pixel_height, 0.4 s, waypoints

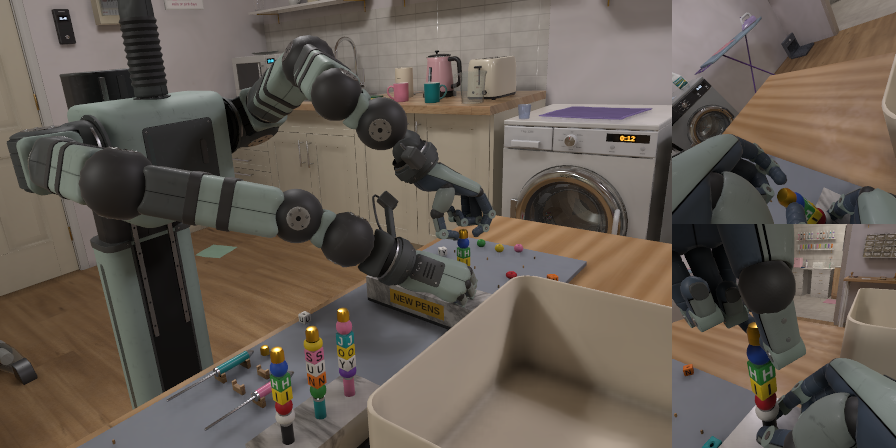R 158 343 677, 46 67 58, 79 0 -61, 2, tips 12 28 104, 14 47 106, 6 37 53, -8 36 47. L 162 270 685, 7 97 -24, -95 -1 -30, 11, tips 14 -23 90, 14 -57 92, 5 -37 62, -8 -34 55. Base. Camera 410, -3 32 95, 100 8 0

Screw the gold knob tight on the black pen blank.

R463288067500500500498t501508498i501489496m500500500r500500500 L464238140500500500495t500499500i501508500m500500501r500500500 B500500500
